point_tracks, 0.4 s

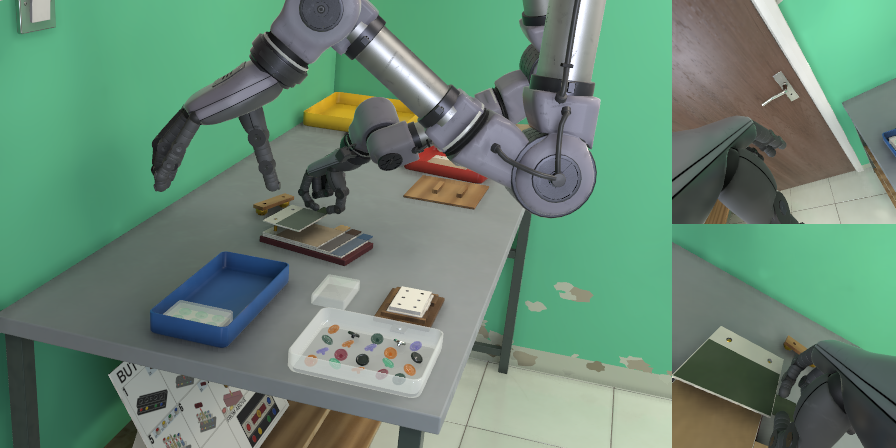R -25 -23 1714, -5 94 34, -76 -26 59, 7, tips 15 30 109, 22 60 110, 5 45 64, -12 43 56, -28 40 51. L -129 -51 990, -7 93 35, 100 6 3, 96, tips 15 12 123, 26 -105 124, 5 -106 125, -16 -106 122, -40 -102 103. Base. Camera 626, 6 -93 -35
0: (325.0, 151.0, 1.673)
1: (327.5, 213.0, 1.706)
2: (316.9, 209.5, 1.722)
3: (0.015, 0.030, 0.109)
4: (0.022, 0.060, 0.110)
5: (0.005, 0.045, 0.064)
6: (-0.012, 0.043, 0.056)
7: (-0.028, 0.040, 0.051)
10: (220.5, 69.2, 0.948)
11: (270.6, 179.8, 0.991)
12: (166.0, 173.5, 0.988)
13: (0.015, 0.012, 0.123)
14: (0.026, -0.105, 0.124)
15: (0.005, -0.106, 0.125)
16: (-0.016, -0.106, 0.122)
17: (-0.040, -0.102, 0.103)
base: (0.000, 0.000, 0.000)

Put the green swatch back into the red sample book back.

0: (326.3, 151.8, 1.673)
1: (327.4, 213.3, 1.709)
2: (319.5, 210.7, 1.720)
3: (0.018, 0.046, 0.102)
4: (0.021, 0.045, 0.102)
10: (220.6, 69.2, 0.948)
11: (270.7, 179.8, 0.992)
12: (166.1, 173.5, 0.989)
